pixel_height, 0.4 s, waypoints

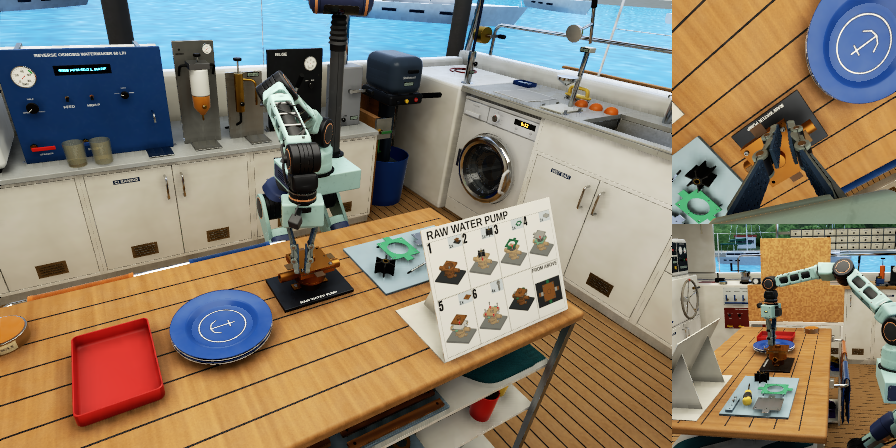R -55 632 884, 0 100 -1, -99 0 -14, 13. Base. Camera 745, 2 50 87, 100 -5 0

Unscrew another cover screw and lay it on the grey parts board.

R301262116500605499500 B500500500
